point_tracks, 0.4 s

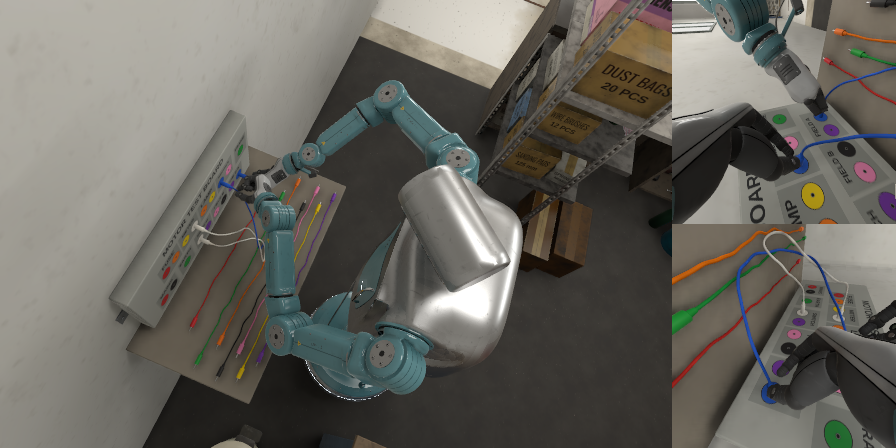R -265 -145 1408, -76 -15 64, -51 75 -43, 7, tips 15 31 124, 15 62 125, 6 44 72. L -272 -95 1256, -84 1 55, -26 87 -41, 0, tips 17 -37 124, 17 -54 125, 6 -44 68. Base. Camera 1346, 14 -40 -91
0: (277.1, 180.7, 1.331)
1: (254.2, 174.4, 1.414)
2: (249.1, 180.5, 1.402)
3: (0.015, 0.031, 0.124)
4: (0.015, 0.062, 0.125)
5: (0.006, 0.044, 0.072)
10: (271.2, 187.0, 1.190)
11: (237.9, 192.4, 1.252)
12: (240.3, 186.5, 1.260)
13: (0.017, -0.037, 0.124)
14: (0.017, -0.054, 0.125)
15: (0.006, -0.044, 0.068)
base: (0.000, 0.000, 0.000)

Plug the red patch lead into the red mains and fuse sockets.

0: (280.2, 184.3, 1.314)
1: (264.9, 173.5, 1.410)
2: (256.8, 178.7, 1.398)
3: (0.015, 0.028, 0.124)
4: (0.015, 0.066, 0.125)
5: (0.006, 0.044, 0.074)
10: (263.8, 205.3, 1.143)
11: (229.2, 221.7, 1.194)
12: (229.6, 211.5, 1.205)
13: (0.015, -0.029, 0.124)
14: (0.016, -0.065, 0.125)
15: (0.006, -0.043, 0.073)
base: (-0.001, 0.000, 0.000)
